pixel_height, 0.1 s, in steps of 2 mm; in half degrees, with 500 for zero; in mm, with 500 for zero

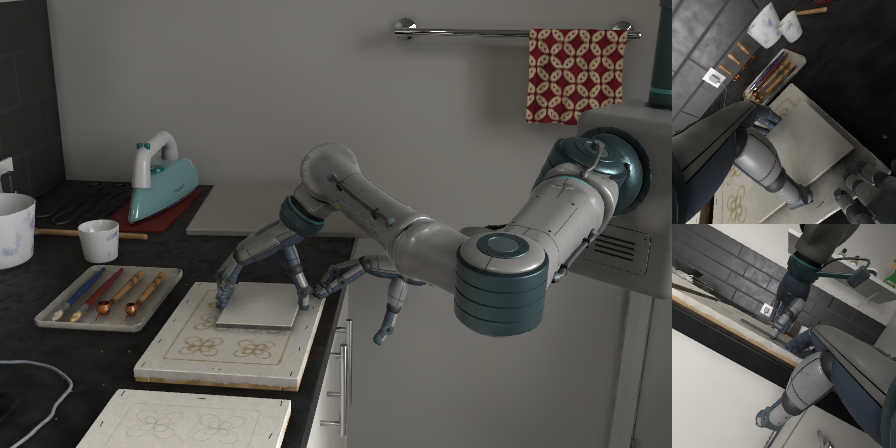R 24 515 1090, -60 78 -19, -80 -60 8, 93, tips 15 -10 122, 21 103 119, 4 106 123, -13 107 119, -28 102 98. L -104 481 1067, 1 100 -4, 98 -1 -19, 93, tips 16 11 121, 21 -108 117, 4 -108 121, -13 -105 119, -28 -99 99. Camera 1422, 0 32 95, 100 -1 0

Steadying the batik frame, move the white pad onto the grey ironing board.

R349318450499500497492t500500500i500500500m500488502r500490503 L263298471500500500495t499491502i500507502m500505502r500504501l500500500
